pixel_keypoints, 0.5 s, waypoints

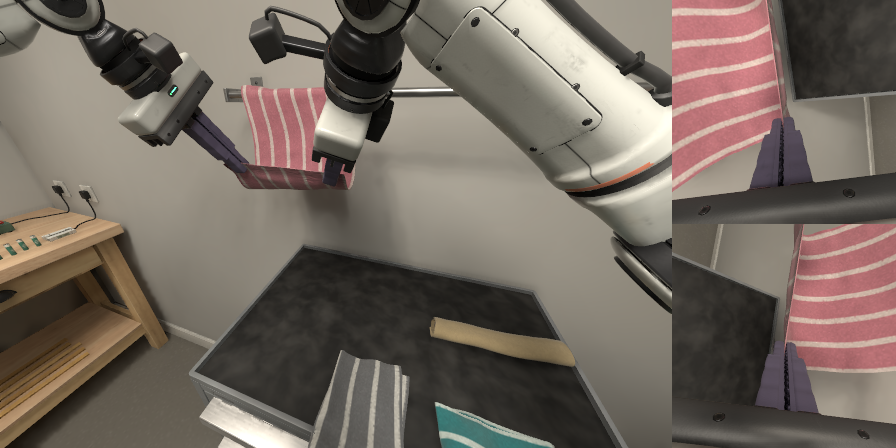R -8 -82 382, -16 32 93, 26 -90 36, 2. L -189 -116 438, 34 43 84, -27 90 -35, 2. Base. Head 15 28. Camera 1400, 0 -88 -47

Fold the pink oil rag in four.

R529267171496426219502407251 L319268253378407261388390289 B500500500
